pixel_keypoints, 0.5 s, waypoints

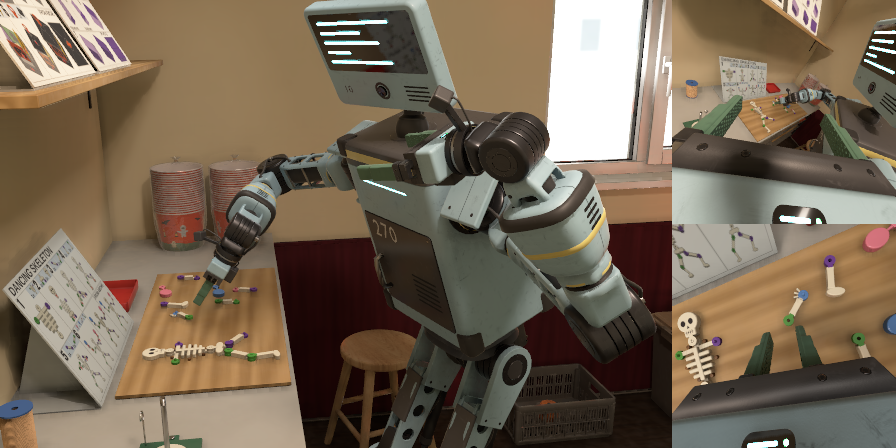R -342 184 1708, -54 81 24, 2 -27 96, 33. L 82 -102 1010, -70 -2 72, 64 -46 61, 110. Base. Camera 1528, -2 -96 -27

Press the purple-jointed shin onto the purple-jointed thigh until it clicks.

R368556552339606558347595556 L619390500
